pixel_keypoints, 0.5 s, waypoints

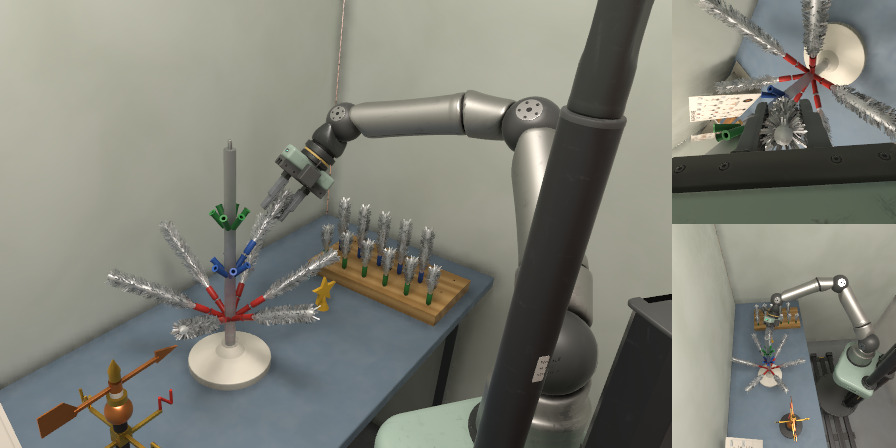R -123 -30 1158, -63 77 4, 71 56 42, 31. Base. Camera 787, 8 -89 -45

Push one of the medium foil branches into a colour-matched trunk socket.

R475408500422460494452494504 B500500500
